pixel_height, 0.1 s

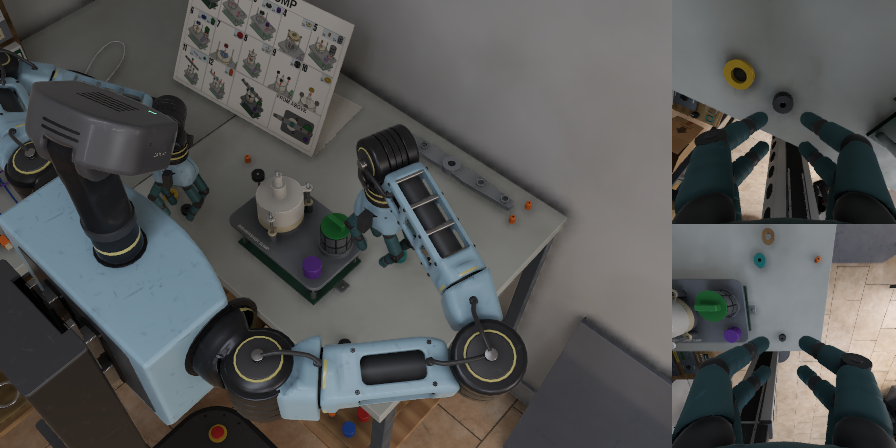R 69 970 669, 0 100 0, 73 0 -68, 30, tips 18 -23 131, 19 23 131, -19 23 131, -19 -23 131. L -321 1186 914, -4 98 -17, 98 0 -20, 33, tips 19 25 131, 19 -25 131, -19 -25 131, -19 25 131. Base. Camera 1230, 0 81 59, 100 0 0

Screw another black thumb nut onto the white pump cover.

R380244260500500500501t500500500i500499500m500500500r500500500 L182210025500500500499t500500500i500500500m500500500r500500500 B500500500
